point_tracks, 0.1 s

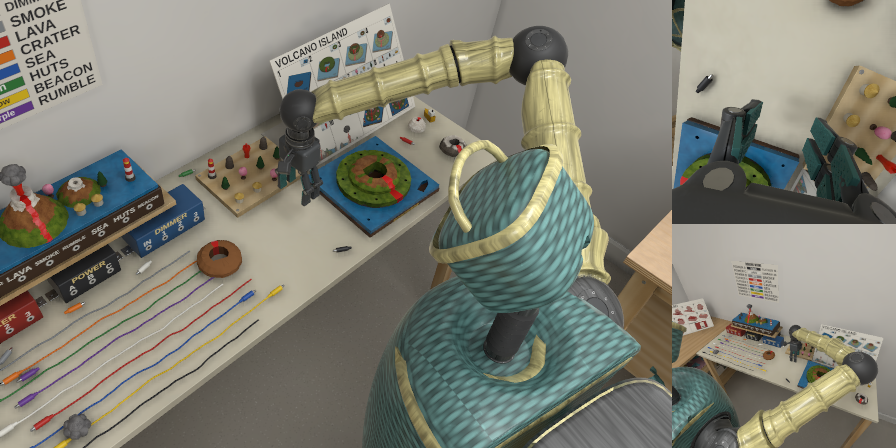R -88 -87 1519, -6 64 76, -74 -54 40, 65. Base. Camera 1204, 6 -65 -76
0: (298.5, 148.6, 1.428)
1: (310.7, 195.6, 1.503)
2: (284.7, 176.7, 1.536)
base: (0.000, 0.000, 0.000)

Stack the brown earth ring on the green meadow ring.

0: (280.4, 160.0, 1.407)
1: (299.1, 210.7, 1.476)
2: (262.0, 184.2, 1.521)
